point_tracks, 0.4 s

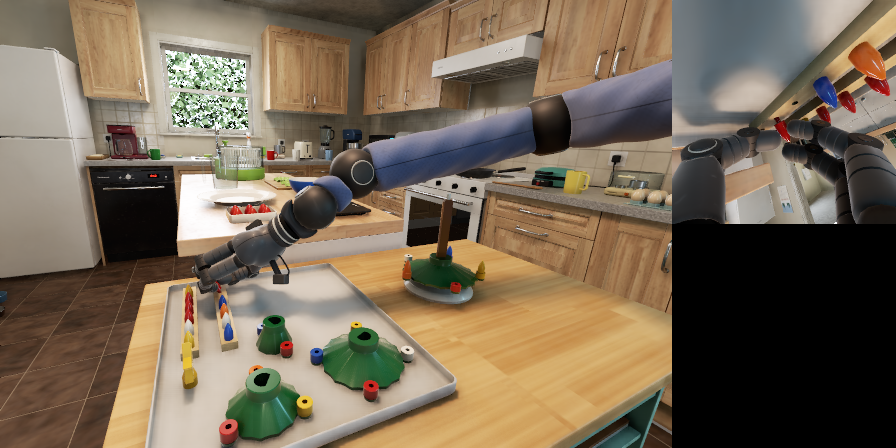R -245 115 619, -79 55 27, -41 -14 -90, 3, tips 0 -15 158, 15 12 161, -15 9 159. Base. Camera 318, 3 -96 -26
0: (255.1, 249.5, 0.586)
1: (215.6, 280.9, 0.629)
2: (206.8, 281.3, 0.609)
3: (0.000, -0.015, 0.158)
4: (0.015, 0.012, 0.161)
5: (-0.015, 0.009, 0.159)
base: (0.000, 0.000, 0.000)

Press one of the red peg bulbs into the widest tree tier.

0: (255.3, 249.8, 0.586)
1: (215.3, 281.3, 0.628)
2: (207.6, 281.6, 0.609)
3: (0.000, -0.014, 0.157)
4: (0.015, 0.009, 0.159)
